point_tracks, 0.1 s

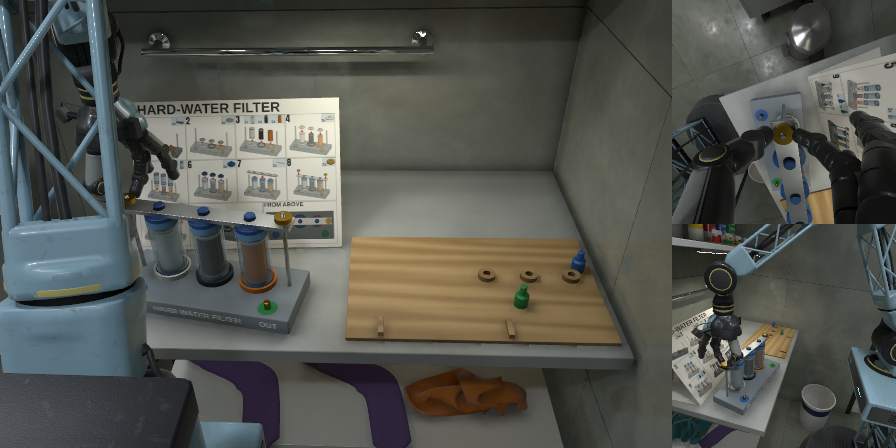R -371 -56 1098, 3 82 58, 43 -53 73, 23, tips 0 -25 176, 30 94 176, 0 21 178, -30 94 176. Base. Camera 780, -3 -81 -58
0: (108.6, 129.8, 1.029)
1: (116.4, 197.3, 1.083)
2: (132.9, 185.1, 1.114)
3: (0.000, -0.025, 0.176)
4: (0.030, 0.094, 0.176)
5: (0.000, 0.021, 0.178)
6: (-0.030, 0.094, 0.176)
base: (0.000, 0.000, 0.000)

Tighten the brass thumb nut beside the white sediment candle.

0: (108.6, 129.5, 1.028)
1: (116.9, 193.7, 1.090)
2: (132.1, 187.7, 1.106)
3: (0.000, -0.012, 0.171)
4: (0.030, 0.094, 0.177)
5: (0.000, 0.002, 0.170)
